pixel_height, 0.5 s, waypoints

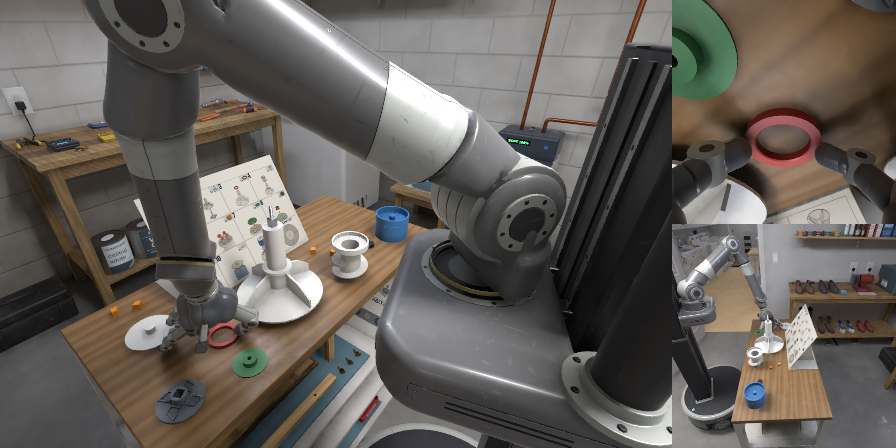R -265 585 554, -6 94 34, -99 -3 -10, 54, tips 0 -40 166, 30 114 165, 0 37 167, -30 114 165. Base. Camera 605, -1 49 87, 100 1 0

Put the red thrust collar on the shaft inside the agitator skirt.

R220329025500500500483t500505498i500495503m500492496r500495502 B500500500
